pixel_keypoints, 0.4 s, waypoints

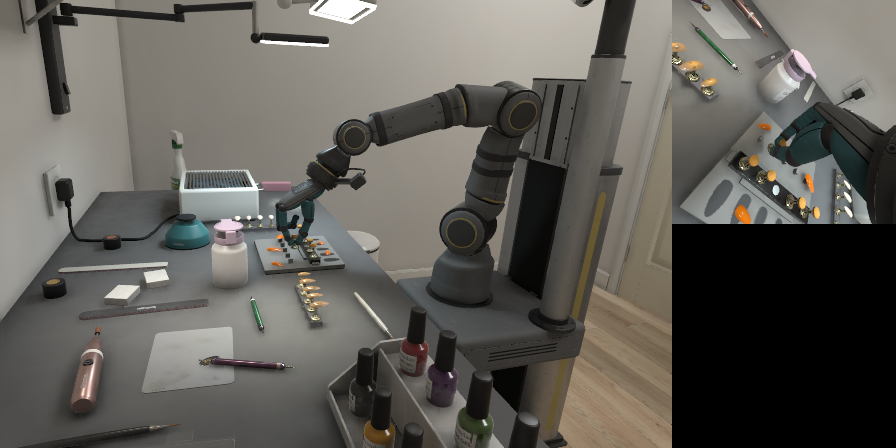R -77 29 839, -4 95 31, -96 5 -28, 0, tips 13 31 104, 14 46 105, 5 37 59. Base. Camera 1093, 4 -95 -31

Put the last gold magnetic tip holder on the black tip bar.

R474424558477514555464513553t500502499i500499500m500500500 B500500500
